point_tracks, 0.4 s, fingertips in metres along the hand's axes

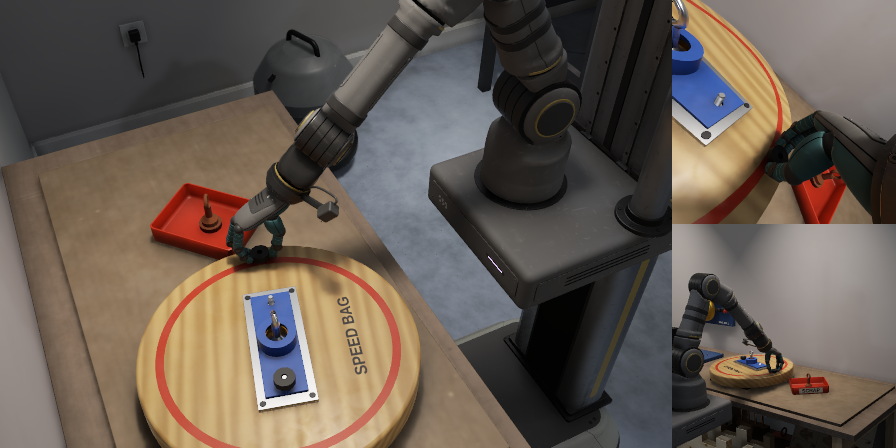R -114 43 1113, 2 71 70, -98 15 -12, 22, tips 13 21 104, 18 56 105, 3 56 105. Base. Camera 1752, -2 -71 -70
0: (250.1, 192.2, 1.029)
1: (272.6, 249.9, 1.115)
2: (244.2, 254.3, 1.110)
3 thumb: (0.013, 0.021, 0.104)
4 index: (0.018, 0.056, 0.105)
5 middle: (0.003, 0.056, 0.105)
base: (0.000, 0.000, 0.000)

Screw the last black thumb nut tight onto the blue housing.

0: (250.0, 182.6, 0.988)
1: (268.1, 243.2, 1.075)
2: (249.1, 247.7, 1.070)
3 thumb: (0.013, 0.026, 0.103)
4 index: (0.018, 0.052, 0.104)
5 middle: (0.003, 0.053, 0.104)
